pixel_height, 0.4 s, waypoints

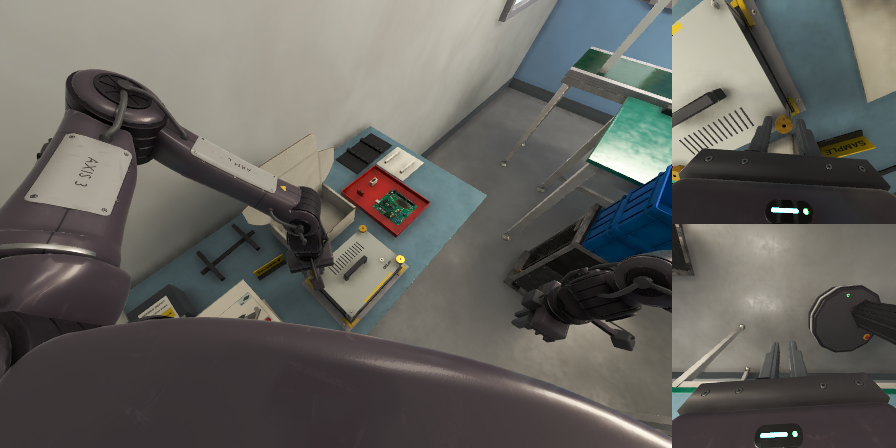R 437 609 112, -1 100 0, -63 -1 -77, 12. L -66 662 252, 0 100 0, -98 0 -21, 33. Base. Head 10 58. Camera 741, 0 85 53, 100 0 0

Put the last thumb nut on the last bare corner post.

R519318132500500500500 L310262137500485500500 B500500500 E500500
